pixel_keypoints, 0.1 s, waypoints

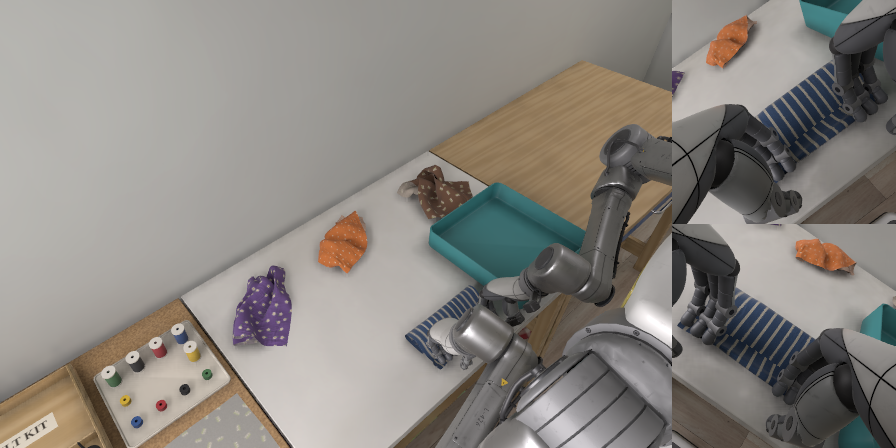R 358 228 1106, 9 85 52, -68 -33 66, 20, tips 16 33 134, 24 69 135, 6 68 135, -11 69 131. L 260 285 1054, 26 75 60, 51 42 -75, 20, tips 16 -33 134, 25 -69 135, 6 -69 136, -11 -69 131. Base. Camera 1783, -5 -71 -70

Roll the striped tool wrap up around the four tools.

R661587501668658498649645502t500500500i501501500m500500500r500500500 L613644501628709498613688503t500500500i500500500m500499500 B500500500
